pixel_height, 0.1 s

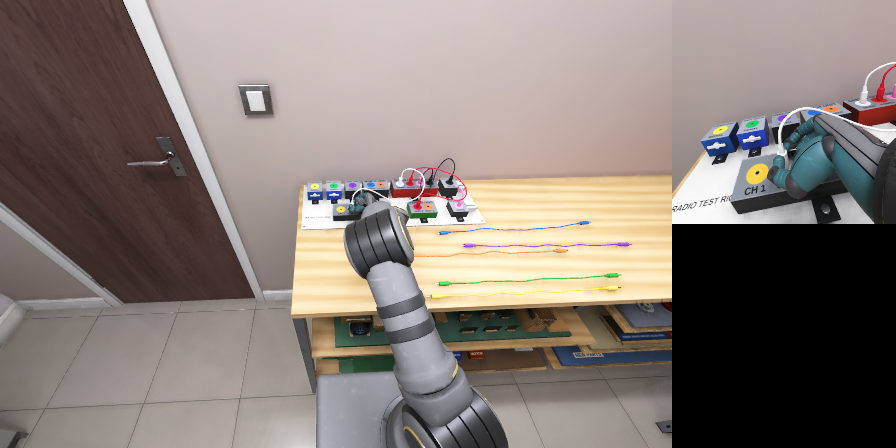R 47 600 646, -74 58 34, 40 -2 91, 0, tips 16 29 90, 15 47 92, 6 37 53. Base. Camera 646, 0 73 68, 100 0 0

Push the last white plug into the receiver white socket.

R352203056499500500499t500499500m500500500 B500500500
